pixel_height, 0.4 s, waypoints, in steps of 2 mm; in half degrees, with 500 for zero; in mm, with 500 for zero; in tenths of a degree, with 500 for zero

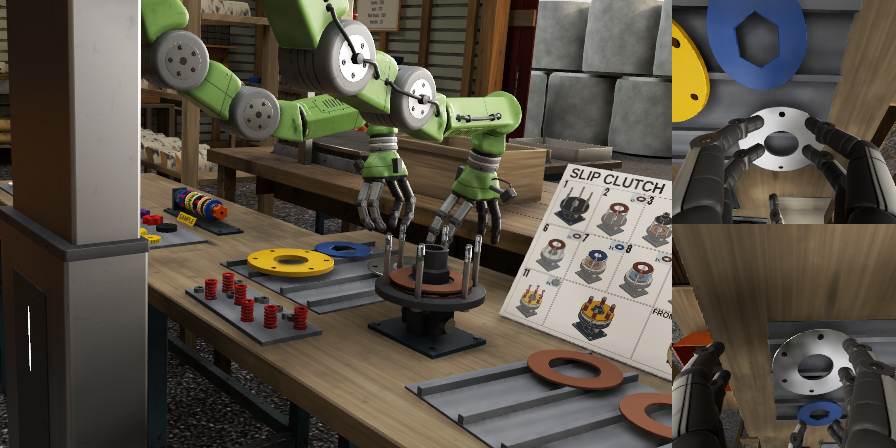R 272 338 1431, -12 98 15, -79 0 -62, 126, tips 19 -74 146, 18 74 147, -18 74 147, -18 -74 146. L 127 335 1523, 12 98 -15, 79 0 61, 45, tips 18 30 147, 18 -30 147, -18 -30 147, -18 30 147. Base. Camera 1250, 1 22 98, 100 -6 0

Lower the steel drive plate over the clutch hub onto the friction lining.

R457240454500500500488t500511500i500489500m500490500r500511500 L385225455500500500501t500500500i500500500m500500500r500500500 B499500500
